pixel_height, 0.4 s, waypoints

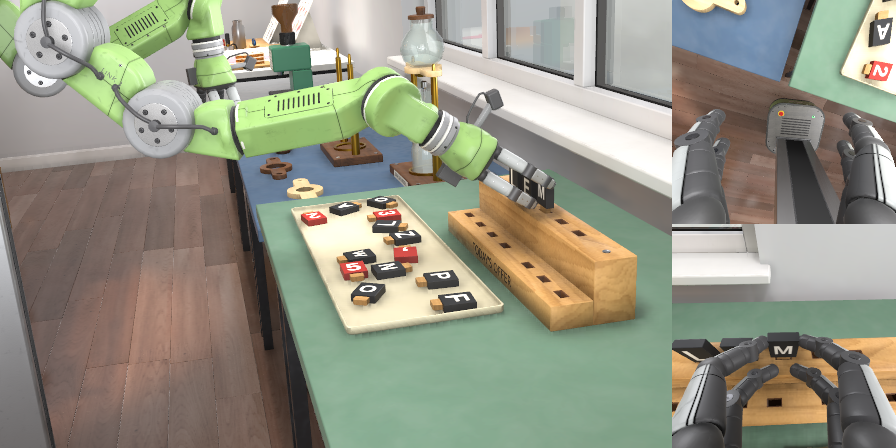R 256 340 1157, 81 58 11, 15 -3 -99, 31, tips 18 -24 147, 18 24 147, -18 14 144, -18 -14 144. L -241 313 1597, 7 100 -2, 45 -5 -89, 126, tips 18 74 147, 18 -74 147, -18 -74 147, -18 74 147. Base. Camera 460, -2 31 95, 100 8 0

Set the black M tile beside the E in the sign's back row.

R532191117500500500499t500499500i500501500m500501501r500499501 L223133147 B500500500
